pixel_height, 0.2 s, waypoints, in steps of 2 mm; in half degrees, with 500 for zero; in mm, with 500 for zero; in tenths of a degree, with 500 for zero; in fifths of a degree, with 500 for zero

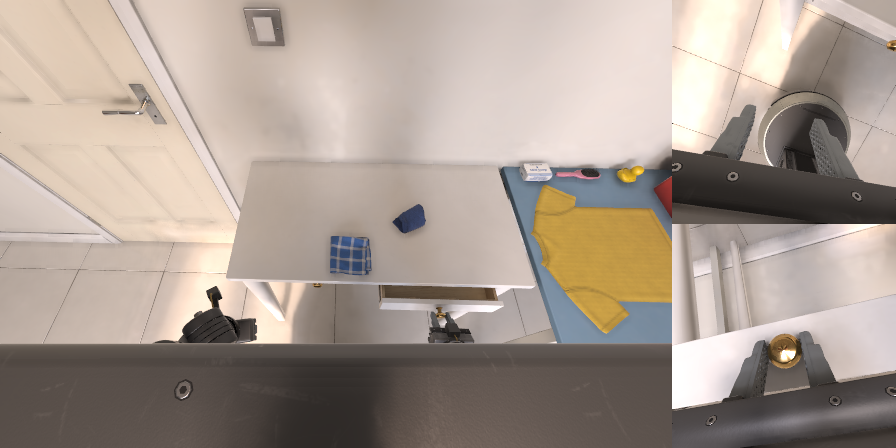R 327 943 209, 3 60 80, -100 0 4, 34. L -239 765 135, -5 98 20, 99 3 13, 59. Base. Head 0 60. Camera 1626, 0 87 50, 100 0 0

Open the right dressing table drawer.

R441322342503499499466 L239330431501499500500 B500500500 E502499
